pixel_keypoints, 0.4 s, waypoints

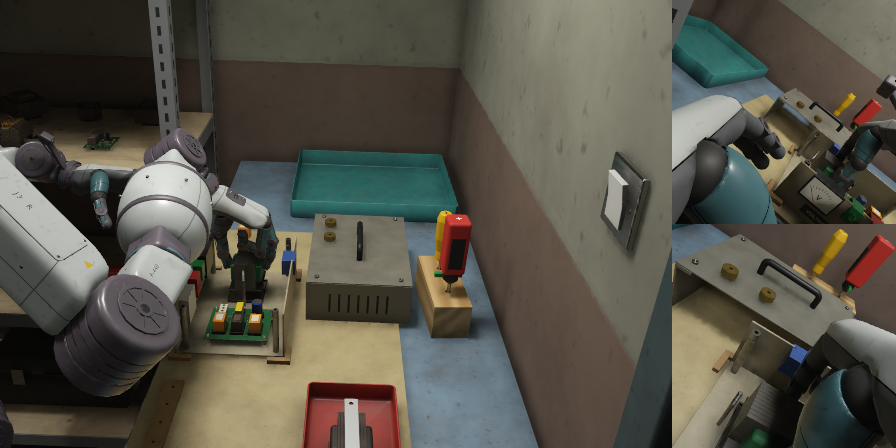R -175 71 1302, -3 87 49, 100 4 -1, 33, tips 21 22 153, 21 95 154, 9 55 80. L -413 -22 1370, 54 70 -47, -80 25 -55, 105, tips 21 5 153, 30 -121 155, 6 -121 154. Base. Camera 1549, 3 -89 -45

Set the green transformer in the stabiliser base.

R407471499400552499419552499t503536491i505466492m500500500 L278426500t500500501m499500500 B500500500
